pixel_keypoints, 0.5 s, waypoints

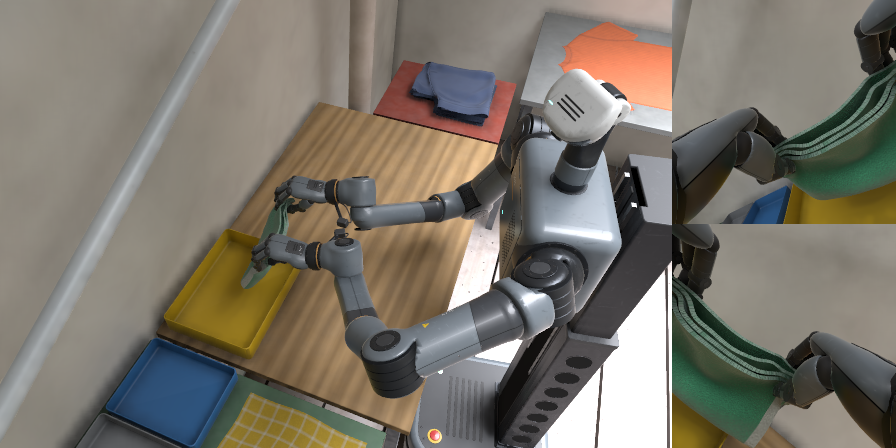R -139 -44 1394, -61 42 67, -76 -53 -36, 6, tips 17 36 124, 25 59 126, 6 59 125, -13 53 121. L -174 85 1273, -62 42 66, 76 53 38, 6, tips 17 -35 124, 24 -58 126, 6 -57 126, -13 -49 121. Base. Camera 1234, 0 -66 -75

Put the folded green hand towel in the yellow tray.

R415468492395501492389495494t504530486i498480492m500490496r500497499 L393548492371580491364574493t504468485i498521491m500512494r501501500 B500500500
